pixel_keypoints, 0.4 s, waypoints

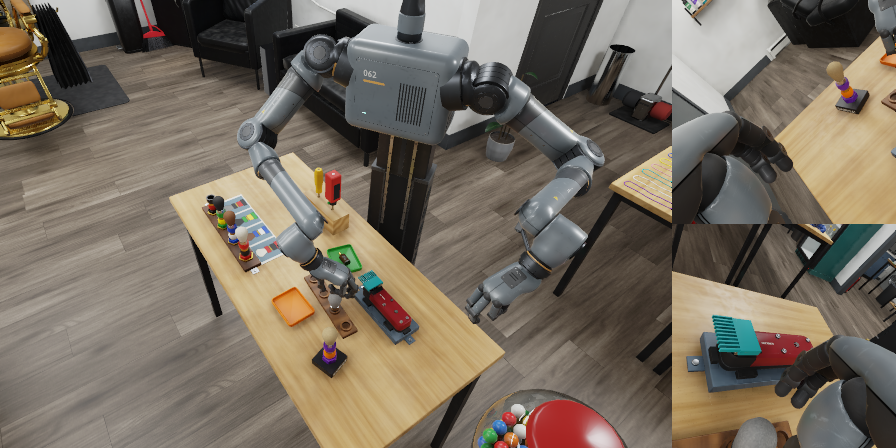R -1 185 1181, 0 72 70, 98 13 -13, 55, tips 16 11 124, 27 82 125, 6 83 125, -13 41 67. L 337 188 932, -2 72 69, 91 -28 31, 58, tips 17 -10 124, 27 -84 125, 6 -85 125, -13 -40 66. Base. Camera 1064, 1 -72 -69

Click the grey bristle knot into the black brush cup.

R499565519490602516507606519t501512499i499493499m500492499r500500499 L665573500664614501634634499t500500500i500500500m500499500r500500499 B500500500
